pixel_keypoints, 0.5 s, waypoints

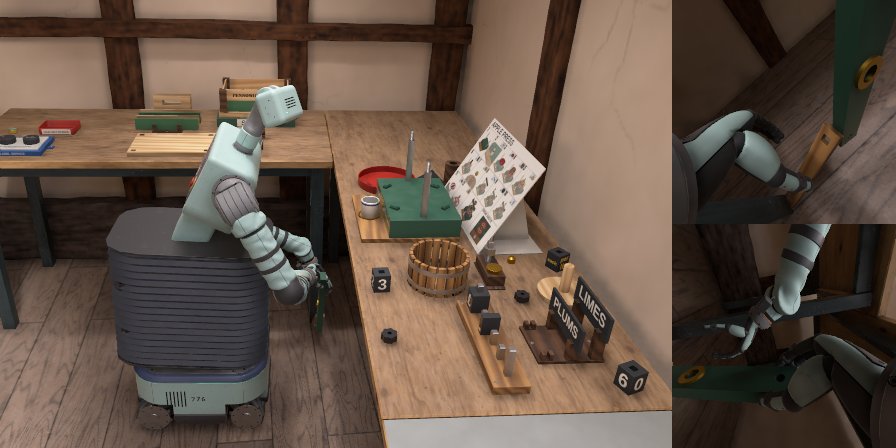R -55 204 2354, 53 47 71, -9 -80 59, 35, tips 14 10 105, 20 56 105, 3 59 105. L -73 278 2552, -20 94 29, -98 -17 -12, 63, tips 13 -2 105, 11 -77 105, 2 -77 105. Base. Camera 1689, 3 -88 -47

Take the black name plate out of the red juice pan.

R466559500485586503484572499t504537490i497480492m500487495 L487561500t500500500i499499500m501501500 B500500500
